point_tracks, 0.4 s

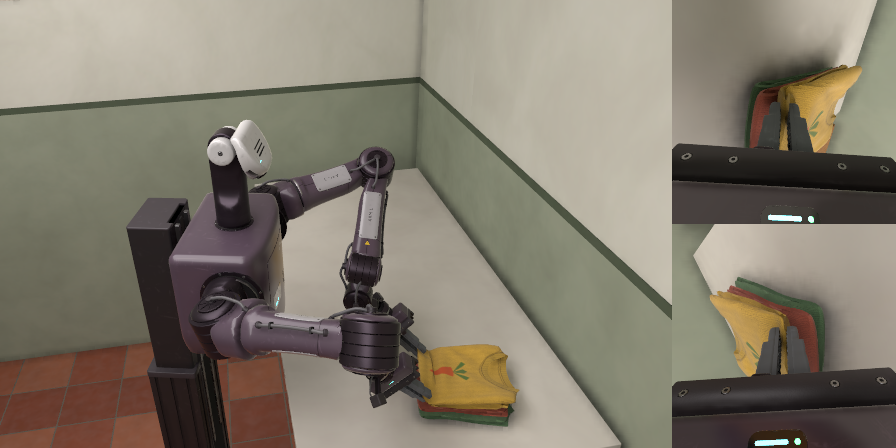R 199 385 1377, 74 54 40, -67 60 44, 6. L 206 312 1507, 73 66 18, 67 -65 -35, 7. Base. Camera 1087, -2 -87 -49
0: (385.0, 370.0, 1.329)
1: (427.0, 390.5, 1.371)
2: (418.5, 396.0, 1.383)
10: (383.3, 318.6, 1.485)
11: (422.1, 345.8, 1.502)
12: (414.2, 352.1, 1.512)
base: (0.000, 0.000, 0.000)

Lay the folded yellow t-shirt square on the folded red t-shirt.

0: (383.9, 371.1, 1.330)
1: (426.1, 391.3, 1.372)
2: (417.6, 396.8, 1.383)
10: (382.8, 319.0, 1.485)
11: (421.5, 346.1, 1.503)
12: (414.0, 352.2, 1.512)
